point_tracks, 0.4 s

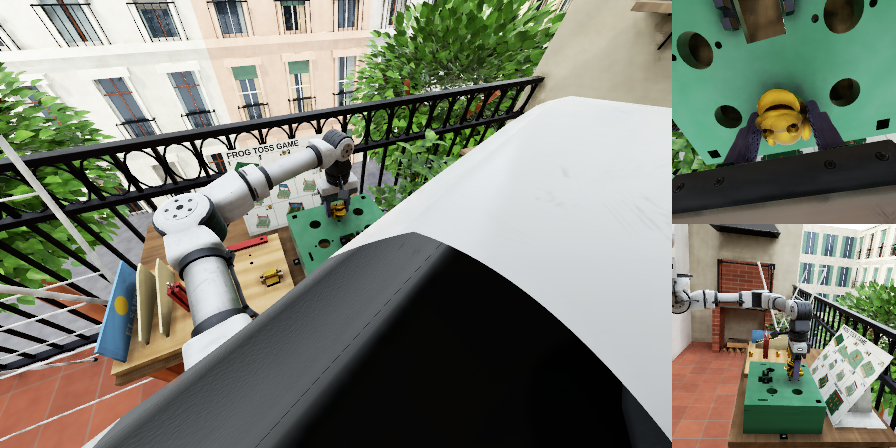R 4 -44 722, 0 68 73, -92 28 -26, 51. Base. Camera 638, 0 -68 -73
0: (336.5, 178.8, 0.634)
1: (346.4, 206.5, 0.731)
2: (326.0, 212.4, 0.713)
base: (0.000, 0.000, 0.000)

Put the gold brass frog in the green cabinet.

0: (336.1, 183.9, 0.650)
1: (344.7, 210.9, 0.746)
2: (327.6, 216.1, 0.730)
